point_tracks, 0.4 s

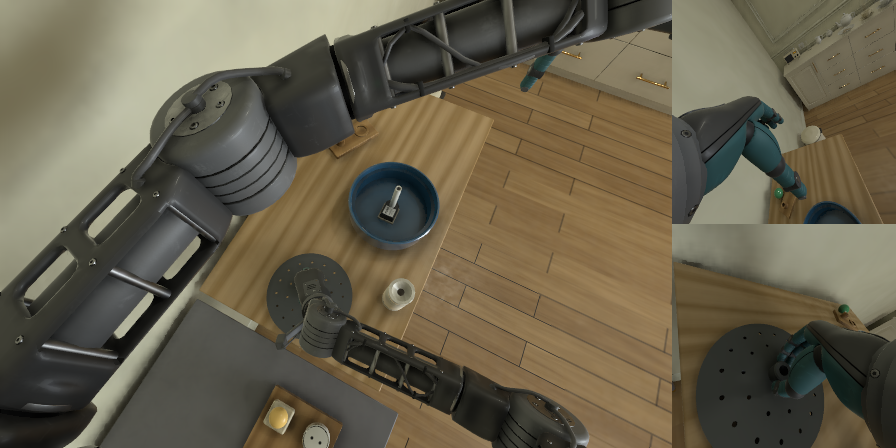R -66 168 805, 1 36 93, -28 -90 35, 31, tips 15 24 124, 24 69 125, 7 70 126, -10 40 66. L 279 -252 467, 4 19 98, -23 96 -17, 96, tips 15 12 123, 21 -106 124, 4 -106 125, -13 -107 122. Base. Camera 1614, 0 -36 -93
0: (303.4, 282.6, 0.693)
1: (310.7, 302.3, 0.796)
2: (305.5, 282.2, 0.814)
3: (0.015, 0.024, 0.124)
4: (0.024, 0.069, 0.125)
5: (0.007, 0.070, 0.126)
6: (-0.010, 0.040, 0.066)
10: (594.9, -36.9, 0.349)
11: (527.1, 80.9, 0.457)
12: (537.6, 9.9, 0.477)
13: (0.015, 0.012, 0.123)
14: (0.021, -0.106, 0.124)
15: (0.004, -0.106, 0.125)
16: (-0.013, -0.107, 0.122)
base: (0.000, 0.000, 0.000)

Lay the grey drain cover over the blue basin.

0: (303.6, 282.9, 0.694)
1: (309.9, 298.6, 0.801)
2: (306.7, 286.2, 0.811)
3: (0.016, 0.038, 0.120)
4: (0.023, 0.063, 0.123)
5: (0.006, 0.063, 0.123)
6: (-0.010, 0.040, 0.063)
10: (595.1, -37.1, 0.349)
11: (527.3, 80.9, 0.456)
12: (537.9, 9.9, 0.477)
